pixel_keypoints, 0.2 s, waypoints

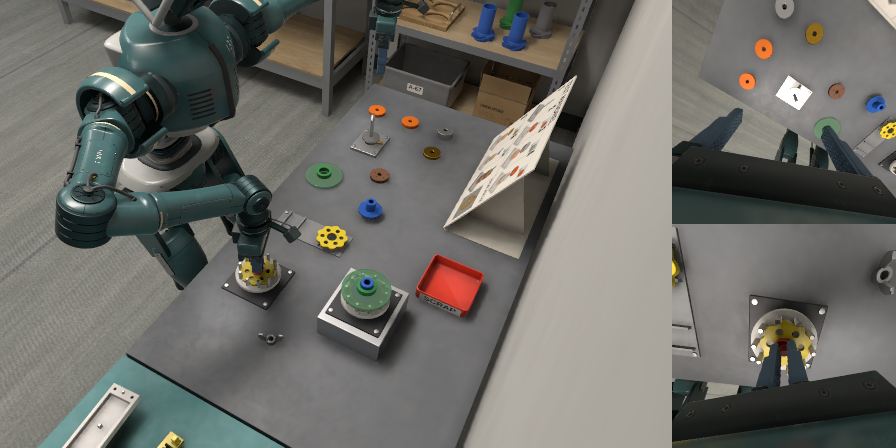R -169 88 1224, -4 68 73, -13 72 -68, 10. L 122 -432 1455, -4 69 73, -15 72 -68, 110. Base. Camera 1862, 4 -69 -72

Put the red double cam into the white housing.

R418503500424548503419570497 L551183500 B500500500
